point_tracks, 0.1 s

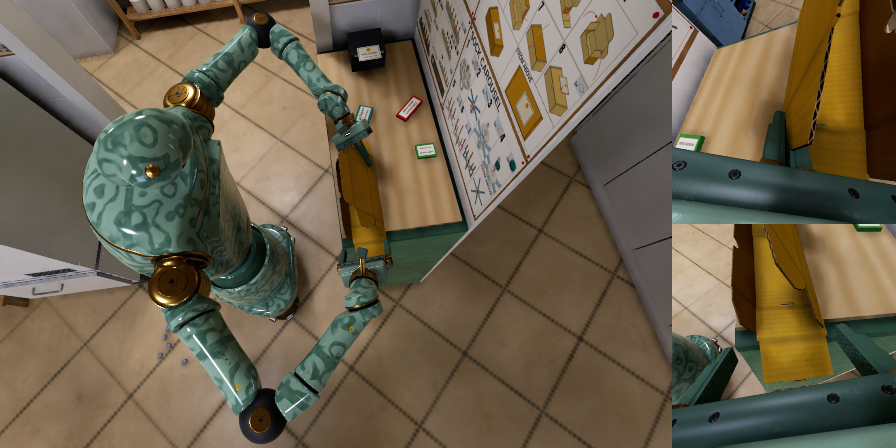R 80 69 882, 10 -52 85, 94 -22 -25, 110. L 96 -186 985, 50 82 25, -78 30 55, 2. Base. Camera 911, -7 -35 -93
0: (362.9, 276.8, 0.780)
1: (341.7, 252.8, 0.899)
2: (387.3, 243.2, 0.866)
10: (346.9, 127.3, 0.954)
11: (363.3, 163.9, 0.990)
12: (369.2, 161.0, 0.979)
base: (0.000, 0.000, 0.000)

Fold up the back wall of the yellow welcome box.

0: (362.0, 271.1, 0.793)
1: (340.6, 247.1, 0.909)
2: (385.6, 237.3, 0.878)
10: (347.2, 127.1, 0.955)
11: (363.2, 163.9, 0.992)
12: (369.9, 160.6, 0.978)
